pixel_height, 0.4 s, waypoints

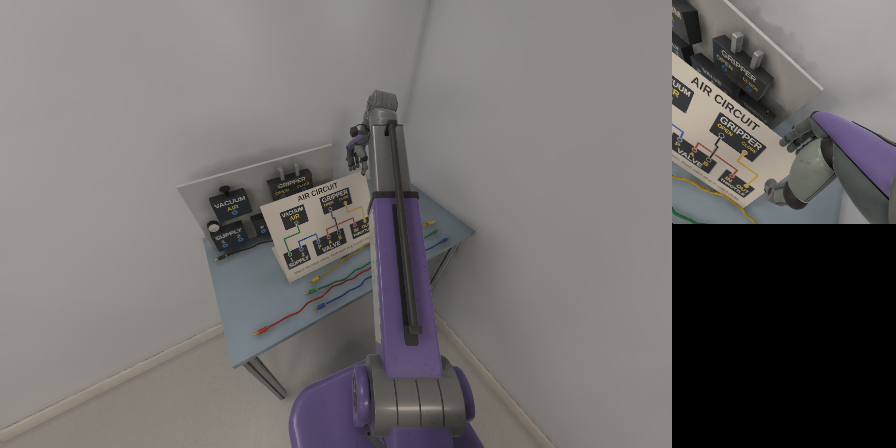R 74 453 703, 10 97 -24, -52 25 82, 51, tips 15 15 122, 21 80 123, 4 80 123, -12 81 120, -27 81 106. Base. Camera 775, 0 72 70, 100 0 0

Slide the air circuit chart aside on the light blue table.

R313180287496491492501t500499501i500500499m500500500l500501500
